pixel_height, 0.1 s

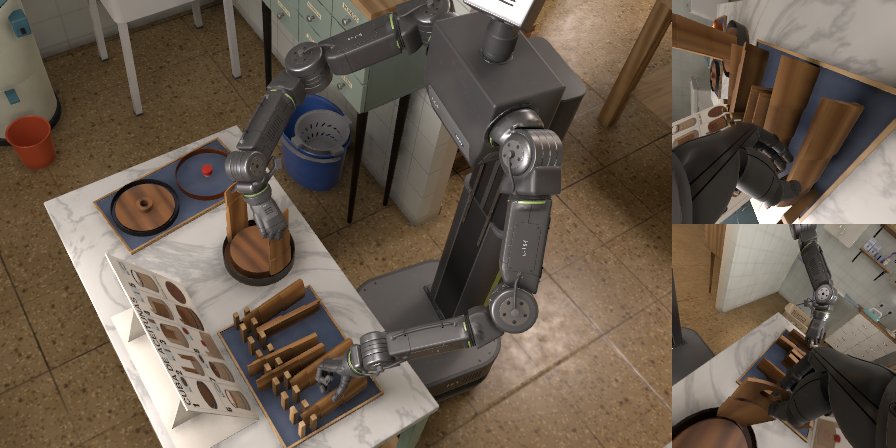R -61 1411 968, 1 99 14, 57 11 -81, 0, tips 12 25 105, 18 35 103, 4 35 102, -8 34 50, -17 33 45. L 75 1558 634, -25 80 -55, 57 -34 -75, 21, tips 13 -22 105, 20 -56 105, 5 -56 105, -8 -34 55, -18 -32 50. Base. Camera 1637, 5 82 58, 100 -6 0

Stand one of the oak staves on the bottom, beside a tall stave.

R276232221500500500500t502525491i496486491m499488491r500500500l500500500 L330393073500500500501t500500500i500500500m500499500r500500500l501500499 B500500500
